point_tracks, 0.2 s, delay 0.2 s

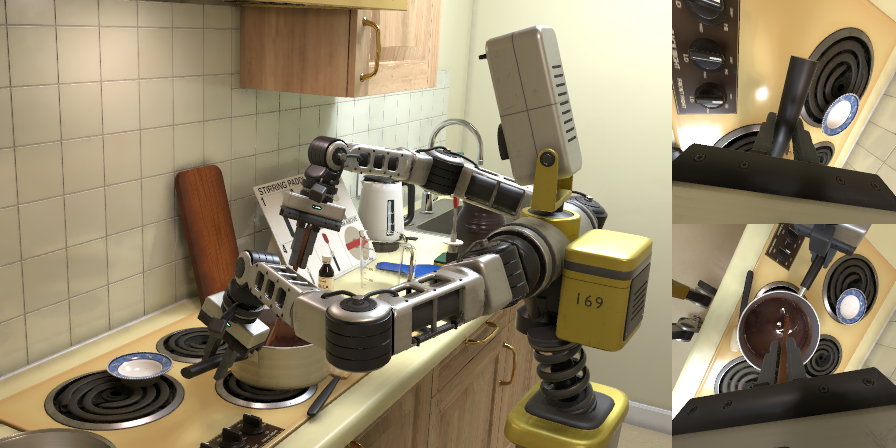R -70 69 1478, -27 96 3, -93 -26 -26, 9. L -209 244 1350, -40 82 41, -75 -55 36, 23. Base. Camera 673, 4 -97 -25
0: (314.8, 198.3, 1.474)
1: (304.6, 261.8, 1.482)
2: (290.1, 258.1, 1.474)
10: (237.7, 311.6, 1.301)
11: (204.3, 358.0, 1.358)
12: (221.8, 373.5, 1.342)
base: (0.000, 0.000, 0.000)

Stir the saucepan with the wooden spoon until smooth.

0: (328.2, 191.6, 1.508)
1: (318.0, 252.9, 1.524)
2: (308.1, 250.8, 1.519)
10: (237.6, 311.7, 1.301)
11: (205.3, 359.1, 1.357)
12: (220.5, 372.5, 1.343)
